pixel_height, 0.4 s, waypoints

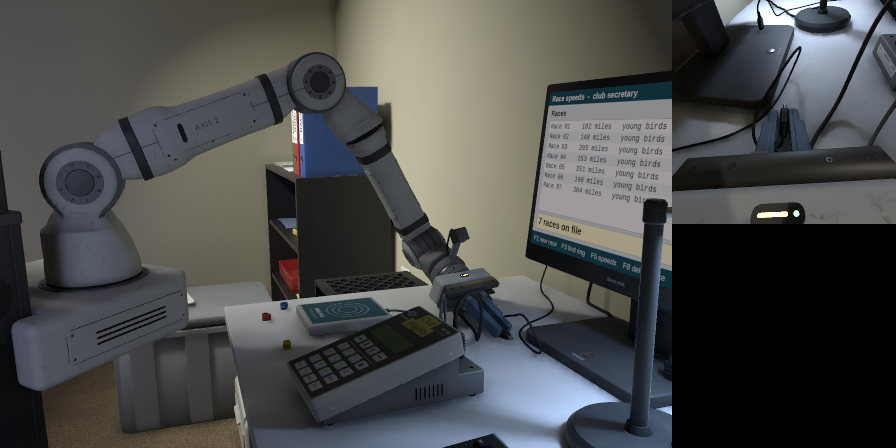R 259 337 874, 43 43 -79, -88 0 -48, 12. Camera 351, 0 18 98, 100 2 0

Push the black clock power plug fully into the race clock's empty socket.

R498328012501500500488
